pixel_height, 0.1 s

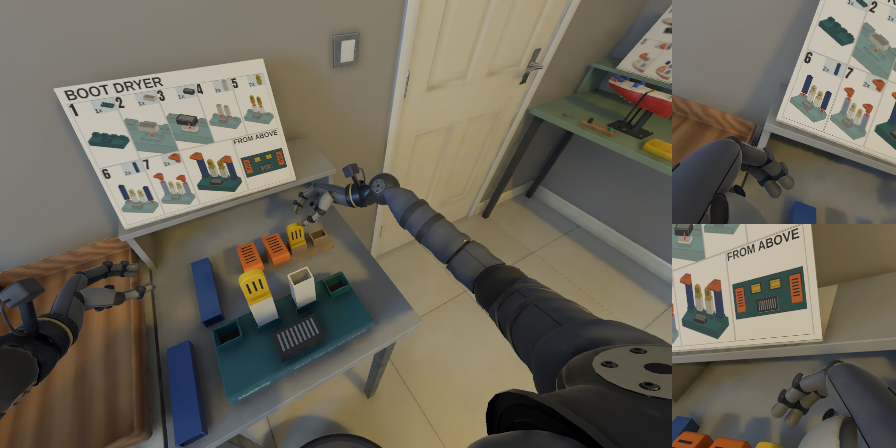R -88 507 513, -73 58 -37, -46 -2 89, 35, tips 15 22 124, 24 72 126, 6 71 125, -10 40 66, -22 39 60. L -370 450 284, 49 57 66, 80 0 -60, 45, tips 15 -17 124, 23 -77 126, 6 -77 125, -10 -40 66, -22 -39 60. Base. Camera 640, 0 73 69, 100 0 0

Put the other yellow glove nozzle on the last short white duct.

R300215129500501500501t500500500m499500500r500500500l501500499 L137278190500500500501t500500500i500500500m500500500r500500500l500500500 B500500500
